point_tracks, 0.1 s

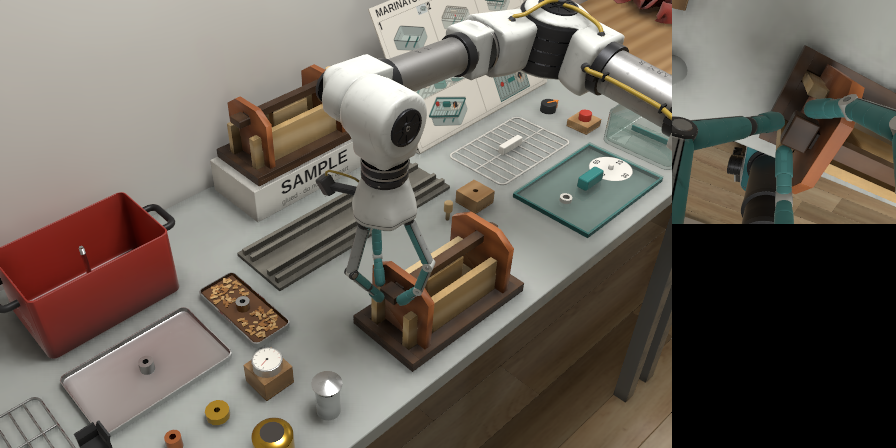R 67 97 1064, 3 77 64, 80 -40 45, 26, tips 0 -6 198, 23 13 199, -23 13 199. Base. Camera 865, -3 -77 -63
0: (383.1, 226.8, 0.988)
1: (369.7, 299.2, 1.054)
2: (394.9, 284.7, 1.075)
3: (0.000, -0.006, 0.198)
4: (0.023, 0.013, 0.199)
5: (-0.023, 0.013, 0.199)
base: (0.000, 0.000, 0.000)

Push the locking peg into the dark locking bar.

0: (387.2, 202.2, 0.973)
1: (366.9, 279.1, 1.036)
2: (401.8, 261.5, 1.063)
3: (0.000, -0.027, 0.200)
4: (0.023, 0.014, 0.199)
5: (-0.023, 0.013, 0.200)
